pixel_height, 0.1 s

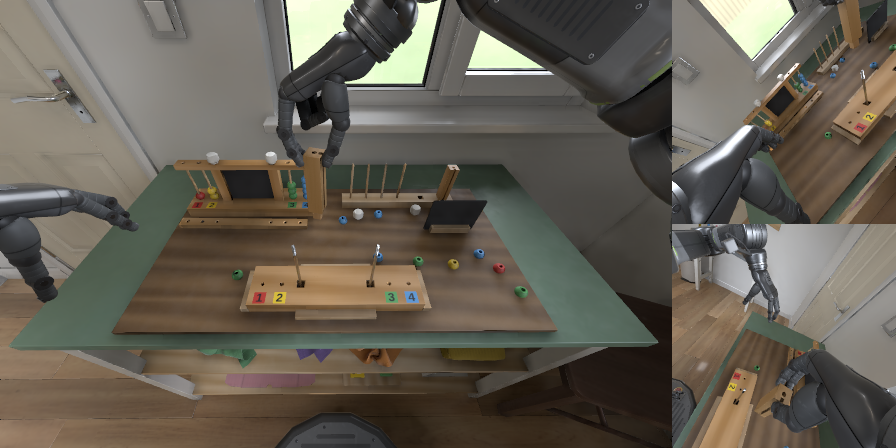R -30 173 292, -3 99 -13, -98 0 22, 18, tips 15 30 124, 23 64 125, 6 63 125, -10 43 56, -22 42 51. L -332 264 195, 0 100 0, -26 0 -97, 96, tips 15 12 123, 21 -106 124, 4 -106 125, -13 -107 122, -28 -104 102. Base. Head 0 37. Camera 487, 0 72 69, 100 0 0

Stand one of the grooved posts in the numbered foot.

R288166314500484500485t502520493i500491497m500491496r500500500l500500500 L091253222 B500500500
